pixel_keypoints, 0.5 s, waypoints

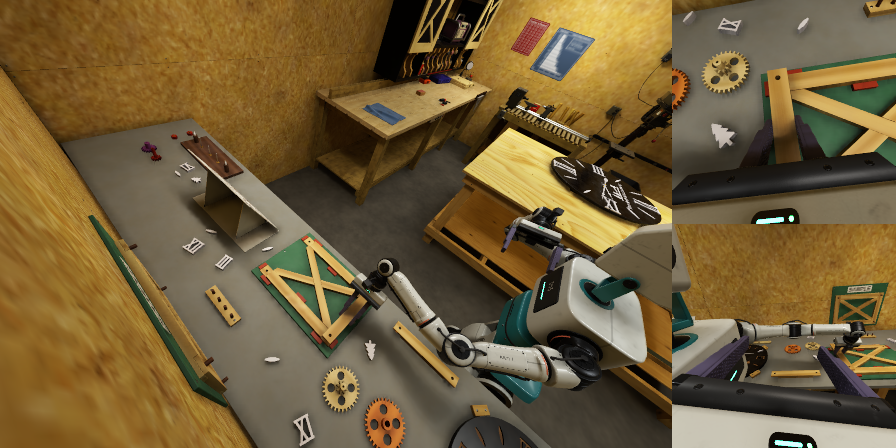R 658 120 820, -66 58 -48, -75 -46 47, 128. L 42 351 897, -53 79 31, -71 -62 33, 39. Base. Camera 930, 21 -64 -74

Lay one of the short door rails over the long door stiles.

R697518499713568500665534500 L528605506506631504515644508 B501500500
